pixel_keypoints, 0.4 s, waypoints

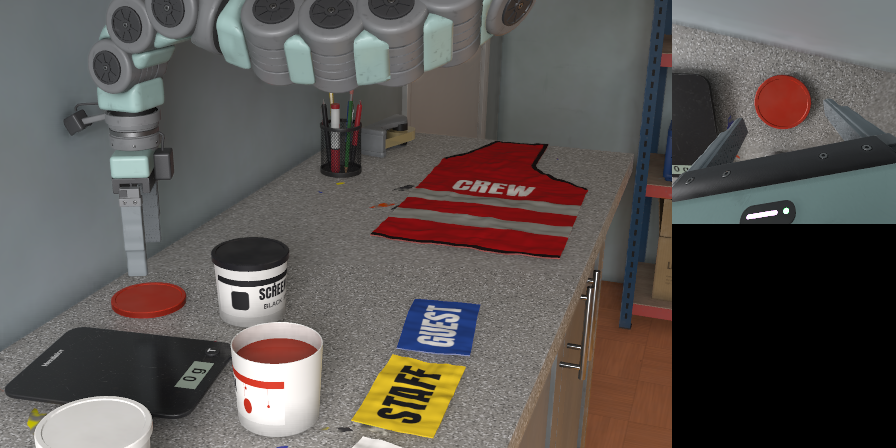R -256 34 1258, 1 94 34, -3 -34 94, 110. Base. Camera 539, 0 -94 -34

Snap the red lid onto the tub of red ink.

R306478517305632517319574516 B500500500
